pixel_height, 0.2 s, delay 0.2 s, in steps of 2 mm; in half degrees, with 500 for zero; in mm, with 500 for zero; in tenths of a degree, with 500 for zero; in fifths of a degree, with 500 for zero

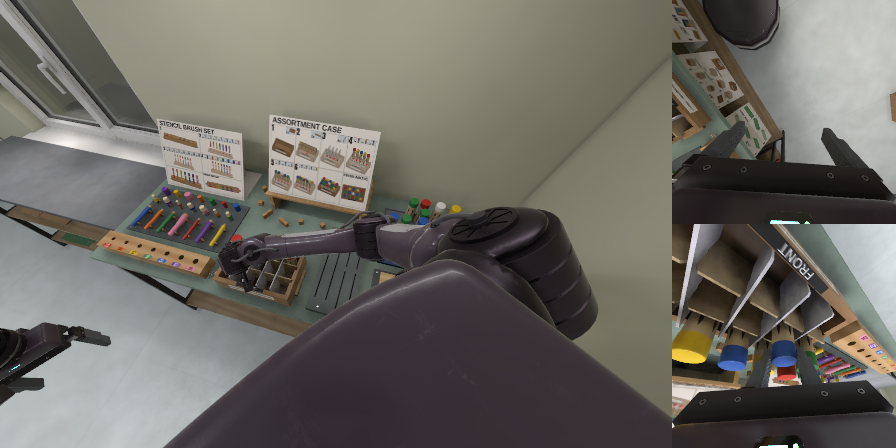R -314 703 371, -29 82 49, -87 -1 -50, 34. L -554 566 48, 0 100 0, -76 0 -65, 110. Base. Head -41 54. Camera 1633, 0 81 58, 100 0 0

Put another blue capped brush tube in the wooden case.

R242255464500500500515 B500500500
